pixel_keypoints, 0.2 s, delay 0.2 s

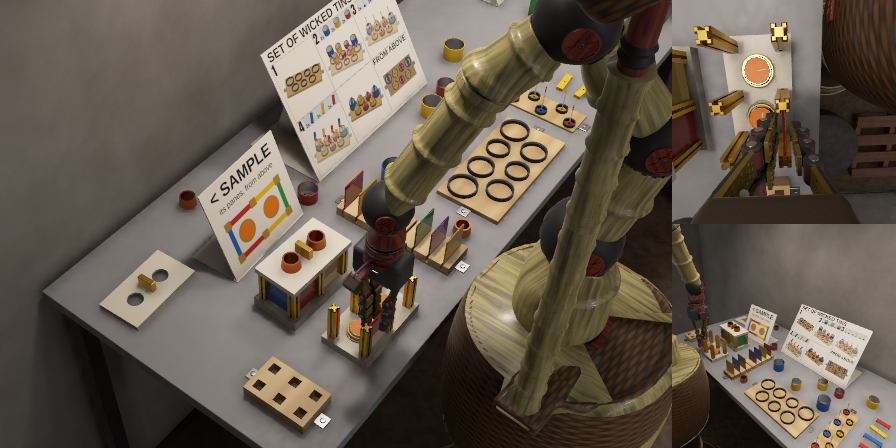R 73 162 1624, -2 68 73, 80 45 -39, 16. Base. Camera 1398, 2 -68 -74

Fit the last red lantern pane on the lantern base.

R546551487533611488550627488 B500500500
